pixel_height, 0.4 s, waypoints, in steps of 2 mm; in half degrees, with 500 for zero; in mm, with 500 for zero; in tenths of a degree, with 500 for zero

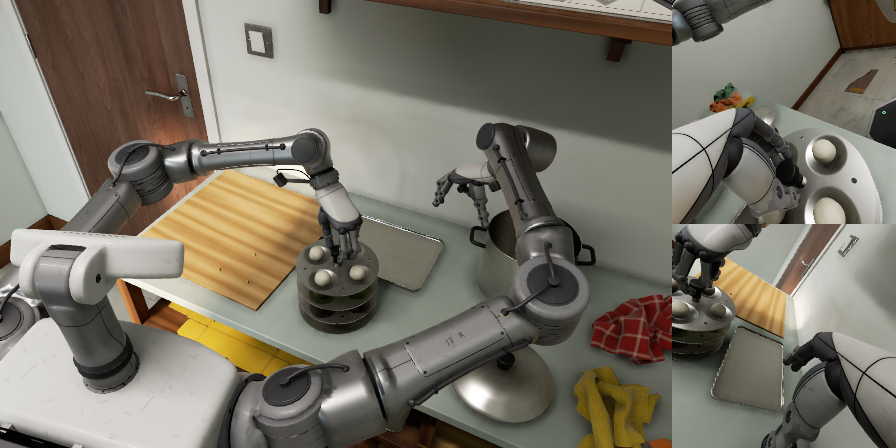R 274 720 899, 0 100 0, -68 0 73, 104, tips 9 -10 133, 25 113 135, 7 113 135, -11 44 71. L -2 772 833, -1 100 1, -63 -1 78, 34, tips 14 -24 134, 26 -74 136, 7 -74 135, -11 -47 61. Base. Camera 1768, 0 64 77, 100 1 0

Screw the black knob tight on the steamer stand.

R460211524t500501500i500500500m500500500r500500500 L336249498501409499503t500500500i500497499m500497500r500502508 B500500500
